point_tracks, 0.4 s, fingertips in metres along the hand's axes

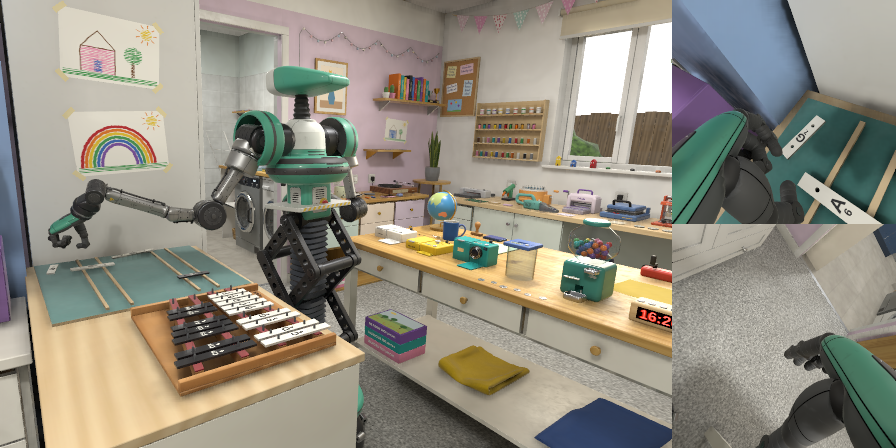R -205 -39 2036, 24 96 15, -75 9 66, 96, tips 15 -12 123, 21 106 124, 4 106 125, -13 107 122, -28 104 102. L -803 78 1285, -7 91 40, 99 2 11, 16, tips 17 -25 106, 17 -69 108, 6 -43 74, -10 -40 66, -22 -39 60. Base. Camera 442, 3 -98 -20
0: (285.9, 190.6, 2.018)
1: (300.7, 213.6, 1.998)
2: (284.3, 216.0, 2.074)
3 thumb: (0.015, -0.012, 0.123)
4 index: (0.021, 0.106, 0.124)
5 middle: (0.004, 0.106, 0.125)
6 ring: (-0.013, 0.107, 0.122)
7 little: (-0.028, 0.104, 0.102)
10: (63.2, 212.1, 1.237)
11: (77.1, 248.7, 1.287)
12: (64.3, 248.6, 1.283)
13 thumb: (0.017, -0.025, 0.106)
14 index: (0.017, -0.069, 0.108)
15 middle: (0.006, -0.043, 0.074)
16 ring: (-0.010, -0.040, 0.066)
17 little: (-0.022, -0.039, 0.060)
base: (0.000, 0.000, 0.000)

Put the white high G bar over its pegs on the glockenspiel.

0: (286.0, 190.6, 2.018)
1: (300.8, 213.6, 1.998)
2: (284.4, 216.0, 2.074)
10: (54.6, 211.9, 1.248)
11: (67.3, 247.9, 1.301)
12: (53.5, 248.4, 1.289)
14 index: (0.017, -0.068, 0.107)
17 little: (-0.021, -0.039, 0.060)
